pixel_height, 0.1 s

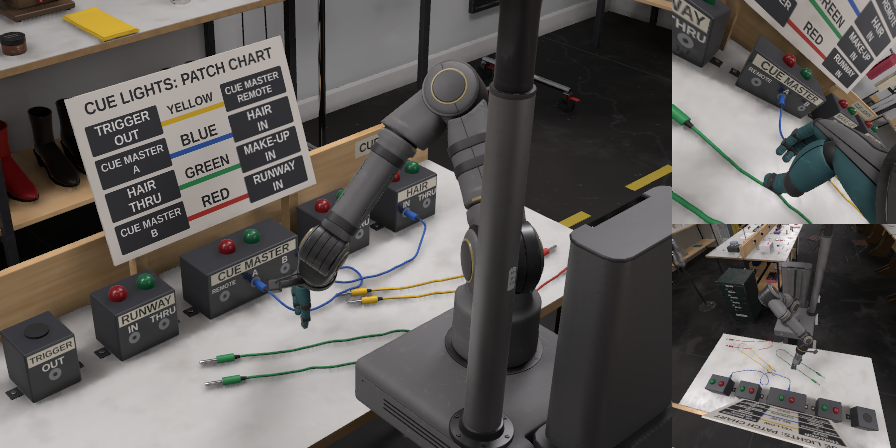R -59 1052 1459, -3 100 -4, -20 4 98, 27, tips 13 19 105, 18 59 105, 4 59 105. Base. Camera 1120, 0 51 86, 100 0 0

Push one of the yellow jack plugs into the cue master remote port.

R326299063500500500501t500500500i500500500m500500500 B500500500
